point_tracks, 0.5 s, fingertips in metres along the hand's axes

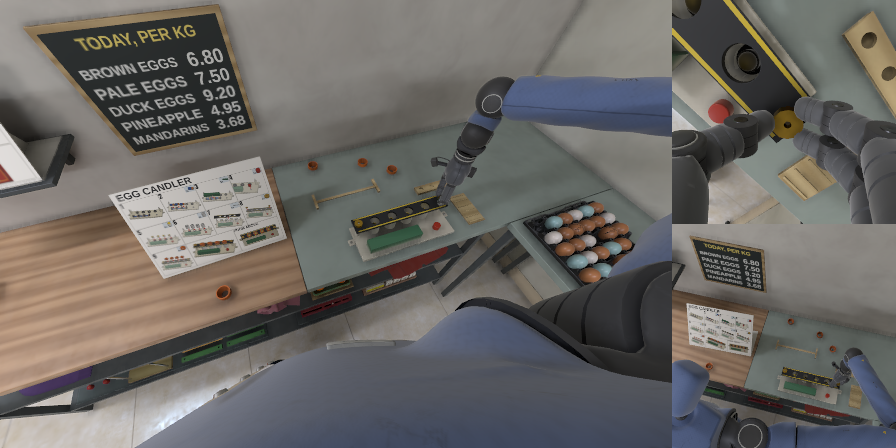R 381 -96 890, 0 56 83, 41 -76 51, 16, tips 0 -20 176, 15 18 177, -15 19 177. Base. Head -14 56. Camera 788, 0 -55 -83
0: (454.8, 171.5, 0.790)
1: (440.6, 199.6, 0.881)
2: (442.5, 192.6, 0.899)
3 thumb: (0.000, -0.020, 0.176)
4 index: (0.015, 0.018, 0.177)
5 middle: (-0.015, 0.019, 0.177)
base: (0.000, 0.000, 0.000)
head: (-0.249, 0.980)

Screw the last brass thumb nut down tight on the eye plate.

0: (455.4, 171.8, 0.790)
1: (444.5, 201.0, 0.877)
2: (440.1, 191.4, 0.902)
3 thumb: (0.000, -0.024, 0.176)
4 index: (0.015, 0.023, 0.178)
5 middle: (-0.015, 0.024, 0.178)
